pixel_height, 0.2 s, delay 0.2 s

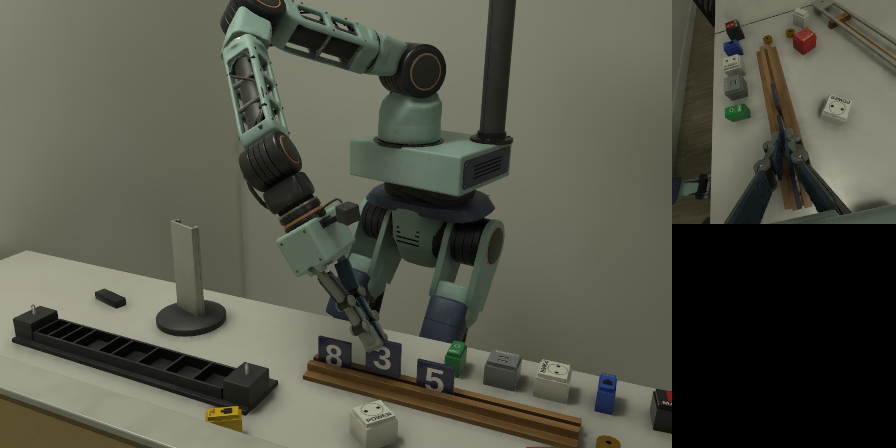R 51 433 802, 51 83 -24, -43 0 -90, 5. Base. Camera 515, 0 32 95, 100 0 0

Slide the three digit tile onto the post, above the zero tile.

R362290145501521500495 B500500500
